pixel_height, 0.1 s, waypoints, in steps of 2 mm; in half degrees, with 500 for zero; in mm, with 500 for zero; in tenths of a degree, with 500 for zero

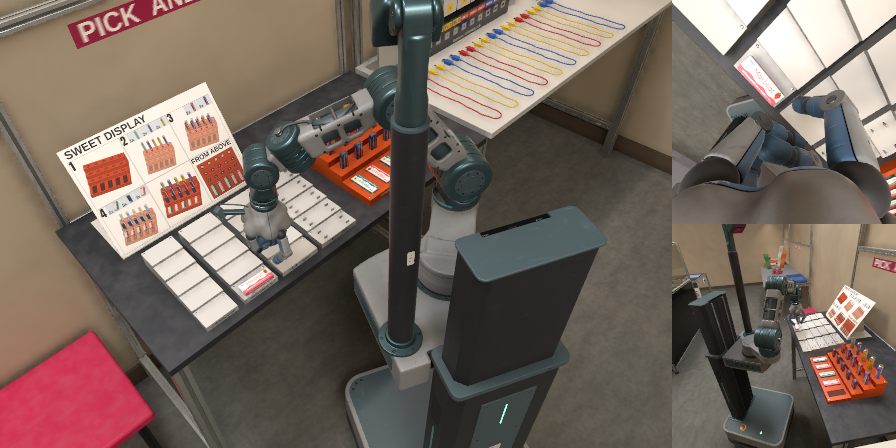R -211 937 842, -8 100 3, 67 4 74, 0, tips 0 23 127, 28 0 158, 0 -18 94, -26 0 158. Base. Camera 1875, -4 71 70, 100 6 0

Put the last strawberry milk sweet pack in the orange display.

R261258468499508501501t500505494i500500501m500495501r500500500 B500500501
